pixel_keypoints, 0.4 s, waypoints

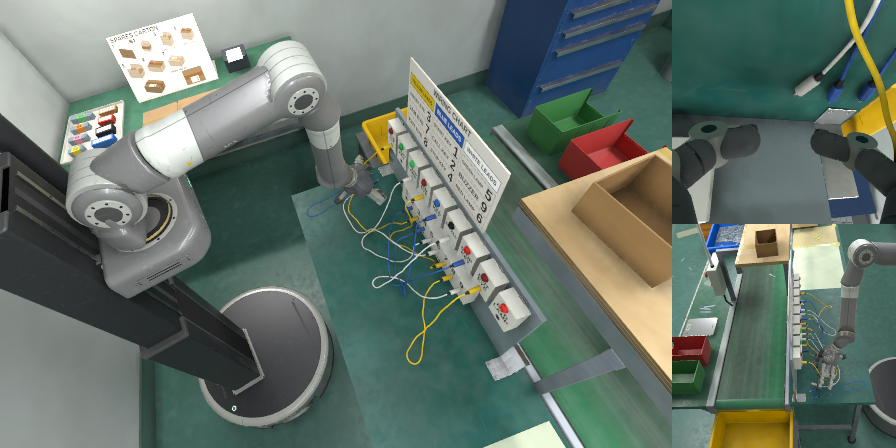R 139 -129 1213, 55 9 83, -53 -73 42, 39, tips 0 -31 158, 30 125 157, 0 31 160, -30 124 157. Base. Camera 1781, -13 -54 -83

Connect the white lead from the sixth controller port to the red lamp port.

R510449532534455527526442522t500500500i500500500m500497501r500501500 B500500500
